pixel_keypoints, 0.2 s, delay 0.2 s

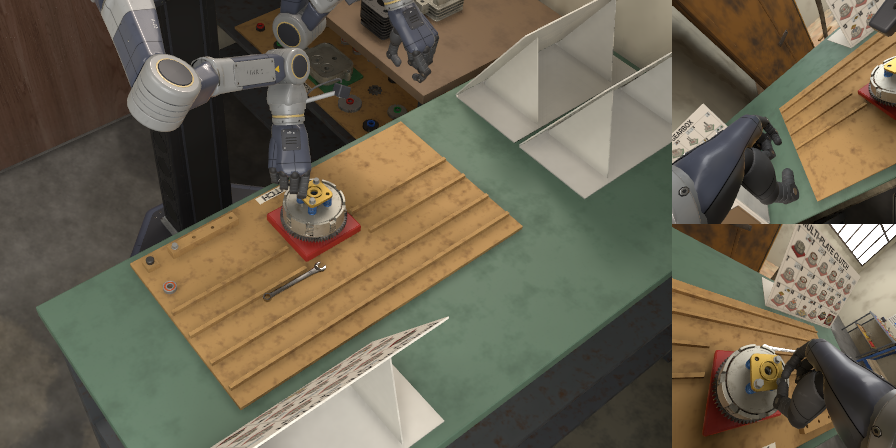R -70 -63 1617, -3 67 74, 10 74 -67, 0, tips 18 35 106, 19 55 109, 7 45 62, -10 42 56, -22 42 51. L 141 -302 1706, -3 65 76, -62 -61 50, 24, tips 16 -20 106, 16 -74 108, 6 -44 74, -10 -40 66, -22 -39 59. Base. Camera 1303, 3 -65 -76

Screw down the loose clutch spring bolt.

R464379502464444500461451503t500507496i502490494m500499500r500500500l501500500 L575201500561265501577284499t500500500i500500500m500500500r500500500l500500500 B500500500
